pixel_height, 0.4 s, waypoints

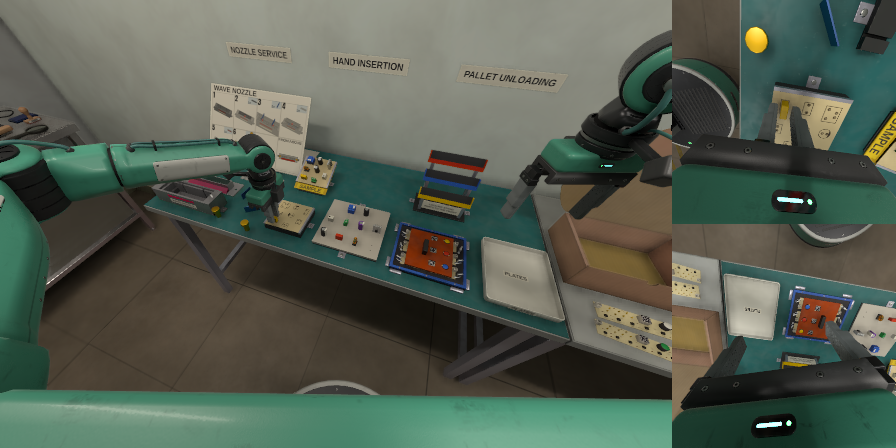R 357 289 291, 0 100 0, -100 0 1, 110. L -188 513 495, 0 100 0, 34 0 94, 18. Camera 560, 0 74 67, 100 0 0

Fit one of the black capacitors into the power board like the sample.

R543210271500500500500 L289213069500501500500
